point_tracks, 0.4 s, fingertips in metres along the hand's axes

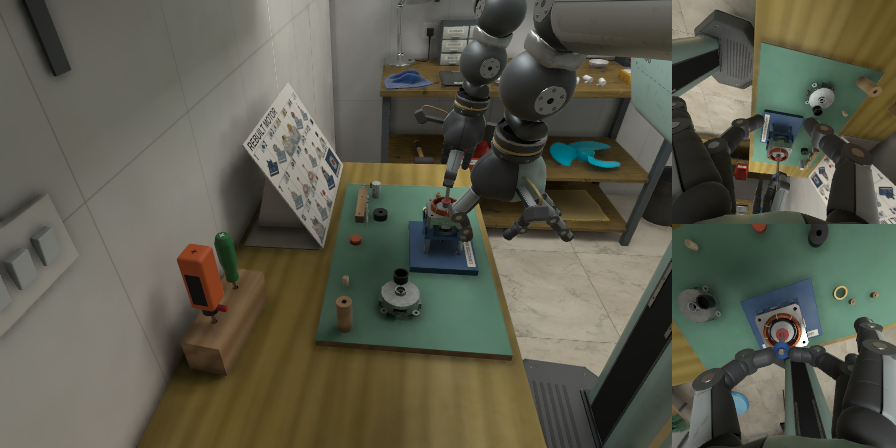R 230 -89 850, -8 79 61, 34 -55 76, 12, tips 0 -18 129, 23 83 143, 0 12 131, -23 82 143. L 228 12 626, 4 70 71, -100 4 2, 45, tips 0 32 145, 23 -102 129, 0 -30 146, -23 -102 129. Base. Camera 1459, -4 -82 -58
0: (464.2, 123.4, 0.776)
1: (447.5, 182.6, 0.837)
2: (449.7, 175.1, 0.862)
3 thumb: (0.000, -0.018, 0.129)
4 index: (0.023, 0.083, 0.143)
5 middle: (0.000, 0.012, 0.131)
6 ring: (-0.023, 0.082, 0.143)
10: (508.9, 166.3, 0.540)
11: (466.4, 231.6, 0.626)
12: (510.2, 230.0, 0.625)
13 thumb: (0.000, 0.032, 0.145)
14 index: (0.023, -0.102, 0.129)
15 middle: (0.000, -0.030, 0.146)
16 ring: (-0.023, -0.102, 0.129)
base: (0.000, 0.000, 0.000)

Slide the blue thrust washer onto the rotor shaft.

0: (463.5, 128.9, 0.782)
1: (447.4, 185.9, 0.848)
2: (448.8, 181.1, 0.863)
3 thumb: (0.000, -0.014, 0.127)
5 middle: (0.000, 0.007, 0.128)
10: (508.8, 166.2, 0.541)
11: (466.1, 231.5, 0.626)
12: (510.2, 229.9, 0.625)
13 thumb: (0.000, 0.033, 0.145)
15 middle: (0.000, -0.031, 0.146)
